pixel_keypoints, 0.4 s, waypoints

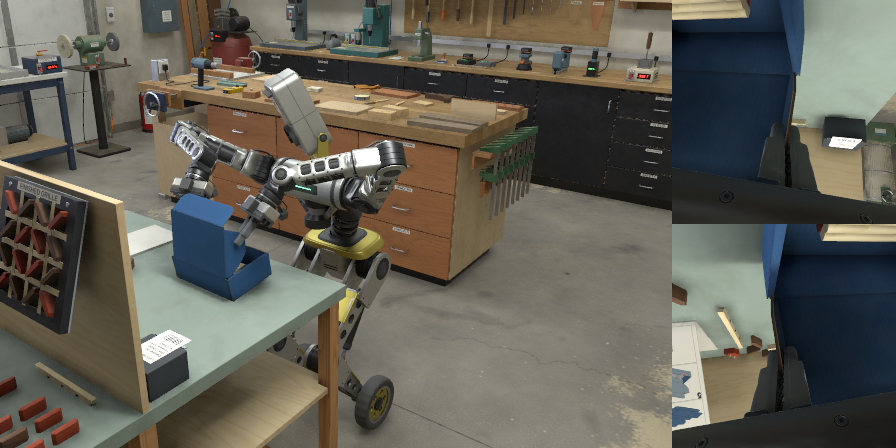R -449 -13 1825, -26 90 -35, 93 14 -33, 3. L -261 43 1692, -58 80 -12, 58 30 -76, 2. Base. Camera 1650, 1 -93 -37

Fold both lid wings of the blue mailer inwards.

R355439503337493502352495501 L430473493406531493400521506 B500500500
